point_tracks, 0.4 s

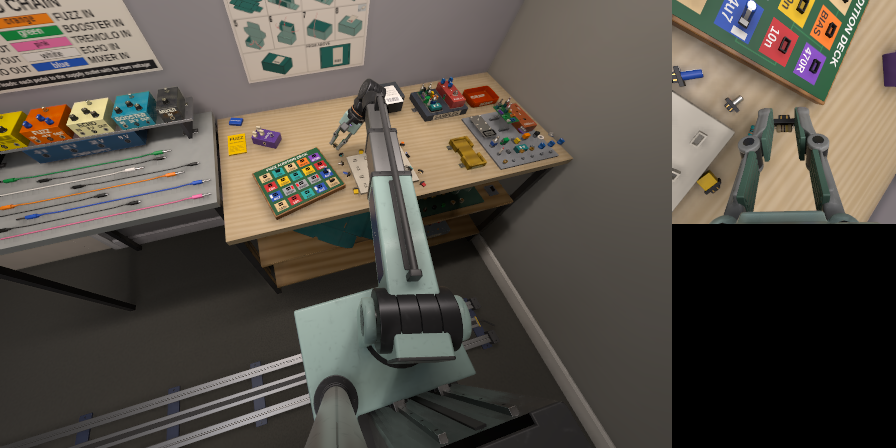R 2 -319 984, -51 49 70, -78 -61 -14, 20. Base. Camera 790, 0 -49 -87
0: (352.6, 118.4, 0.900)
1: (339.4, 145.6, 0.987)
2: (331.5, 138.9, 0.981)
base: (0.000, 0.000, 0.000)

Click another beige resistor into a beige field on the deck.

0: (325.1, 126.8, 0.865)
1: (316.1, 150.8, 0.965)
2: (311.2, 148.6, 0.960)
